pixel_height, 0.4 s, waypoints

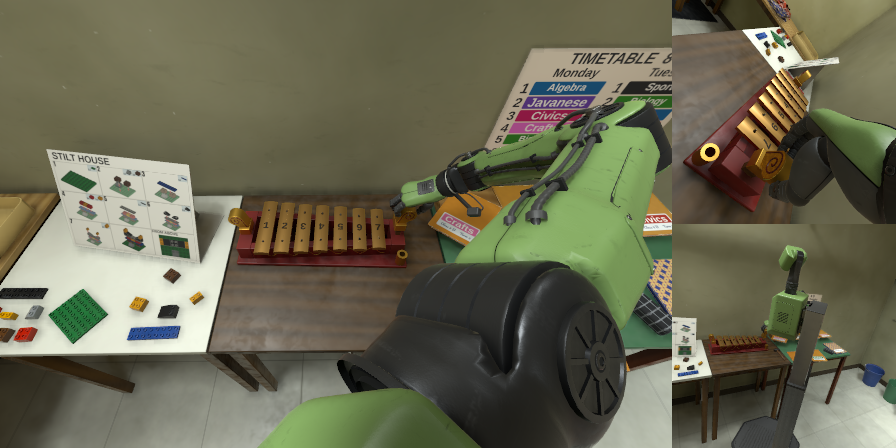R 200 645 534, -1 96 29, -100 -2 2, 37, tips 14 21 124, 23 73 125, 6 72 125, -10 43 56. Base. Head -46 53. Camera 813, 0 80 61, 100 0 0

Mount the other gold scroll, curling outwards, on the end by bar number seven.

R406218135500500500486t505544482i498476493m500478491r500499500 B500500500
